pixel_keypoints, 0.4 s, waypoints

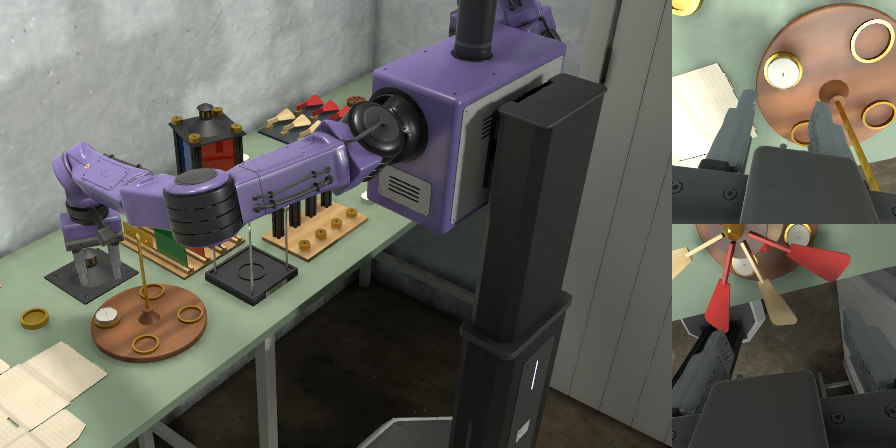R 302 -375 1876, -2 83 55, 67 -40 62, 94. L -416 86 1419, -2 83 56, 93 -19 32, 46. Base. Camera 986, 2 -83 -55

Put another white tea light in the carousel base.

R633184500 L285407512313489512271500510
